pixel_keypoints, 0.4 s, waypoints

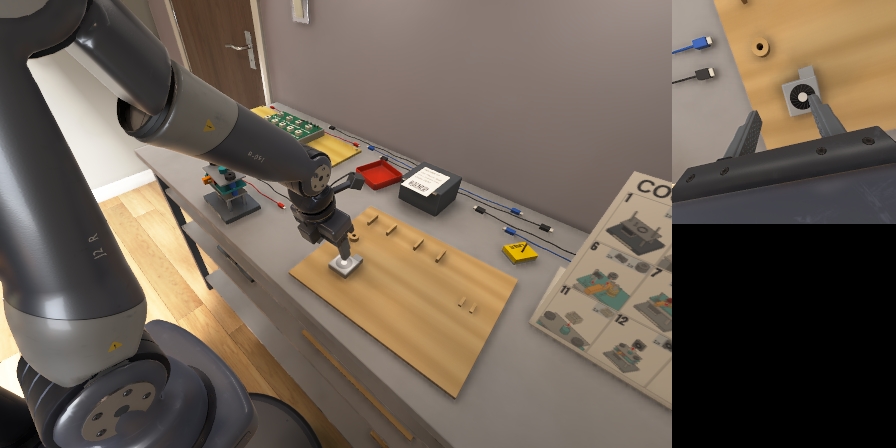R -8 44 635, 19 56 80, 75 45 -49, 62. Base. Camera 522, 0 -74 -67

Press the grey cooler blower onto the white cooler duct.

R492497486491530489521560488 B500500500
